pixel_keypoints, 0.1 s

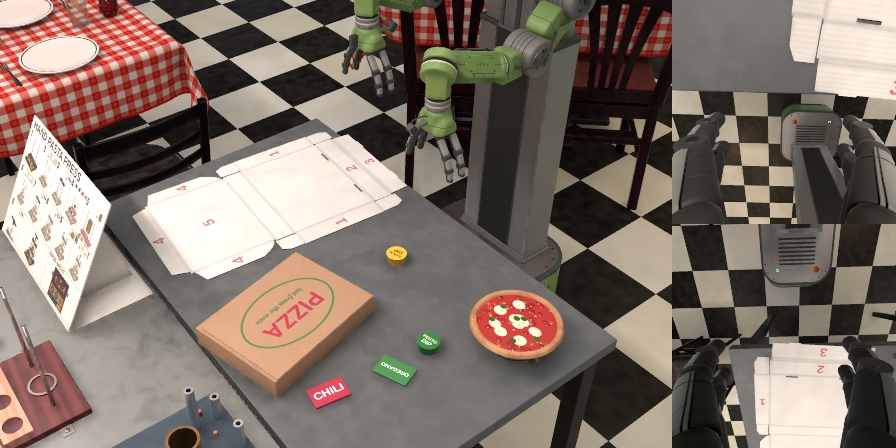R 82 -379 2147, 3 77 63, 58 50 -64, 126, tips 18 -74 147, 18 74 147, -18 74 147, -18 -74 147. L 238 -153 1993, 3 77 63, -58 -50 64, 126, tips 18 74 147, 18 -74 147, -18 -74 147, -18 74 147. Base. Camera 1241, -3 -77 -63

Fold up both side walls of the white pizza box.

R530231507i500500500m500500500 L599354507 B500500500
